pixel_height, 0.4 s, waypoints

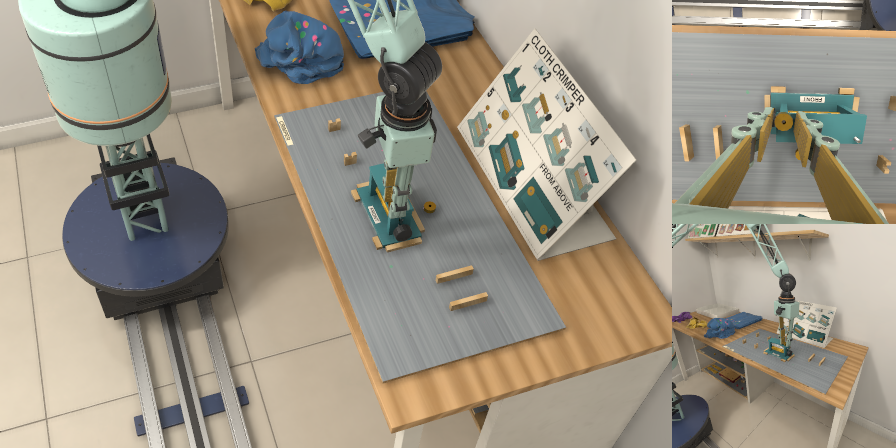R 140 1258 1080, 0 100 0, -20 0 98, 34. Base. Camera 1385, 1 78 63, 100 -2 0

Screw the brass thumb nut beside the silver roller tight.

R394199128500424500500 B500500500
